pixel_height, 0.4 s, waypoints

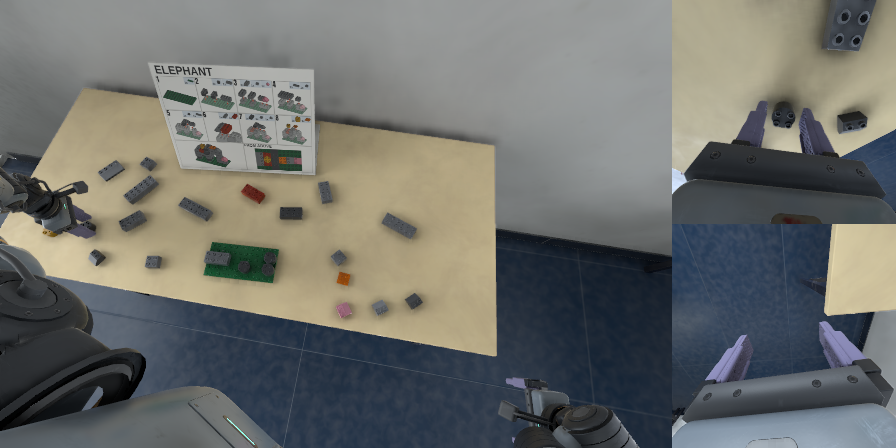R 366 726 -119, 0 100 0, 7 0 100, 94. L -709 840 321, 0 100 0, 46 0 -89, 46. Base. Camera 863, 0 93 36, 100 0 0

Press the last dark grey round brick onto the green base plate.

R518410138 L084225023500500500463 B500500500
